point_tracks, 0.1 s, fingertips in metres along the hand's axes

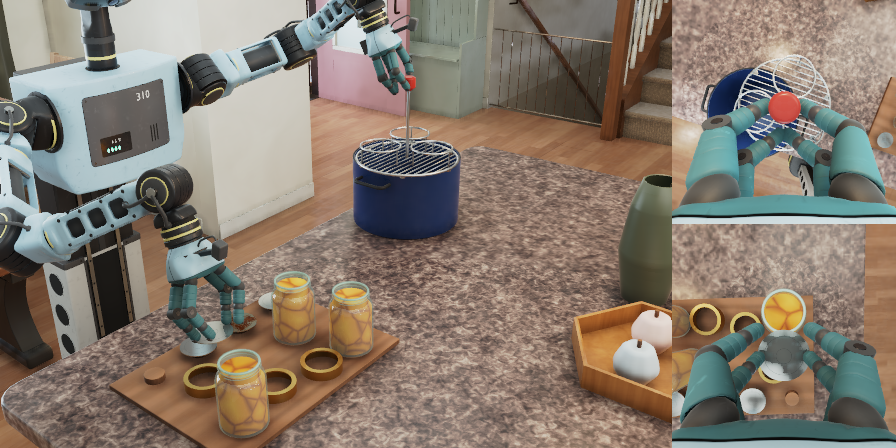R -182 153 1173, 33 94 13, -66 33 -68, 40, tips 19 -28 131, 19 28 131, -19 30 131, -19 -31 131. L 144 -306 1701, 41 88 24, -36 40 -84, 23, tips 19 20 130, 19 -19 131, -19 -5 130, -19 5 130. Base. Camera 808, -2 -91 -42
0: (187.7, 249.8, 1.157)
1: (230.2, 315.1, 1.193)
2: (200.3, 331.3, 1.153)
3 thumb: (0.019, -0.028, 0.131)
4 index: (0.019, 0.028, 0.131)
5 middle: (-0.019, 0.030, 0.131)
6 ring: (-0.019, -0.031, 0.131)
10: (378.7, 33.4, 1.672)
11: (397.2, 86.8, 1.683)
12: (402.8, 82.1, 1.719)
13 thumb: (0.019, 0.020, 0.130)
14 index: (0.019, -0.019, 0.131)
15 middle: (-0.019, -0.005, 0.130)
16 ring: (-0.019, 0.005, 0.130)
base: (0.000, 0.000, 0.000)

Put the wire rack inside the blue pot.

0: (187.5, 250.1, 1.157)
1: (230.2, 315.3, 1.193)
2: (200.0, 331.7, 1.152)
3 thumb: (0.019, -0.028, 0.130)
5 middle: (-0.019, 0.009, 0.126)
6 ring: (-0.019, -0.009, 0.126)
10: (379.8, 28.5, 1.725)
11: (398.6, 79.5, 1.743)
12: (402.1, 76.5, 1.767)
13 thumb: (0.019, -0.002, 0.121)
14 index: (0.019, 0.015, 0.113)
15 middle: (-0.019, 0.024, 0.110)
16 ring: (-0.019, -0.024, 0.110)
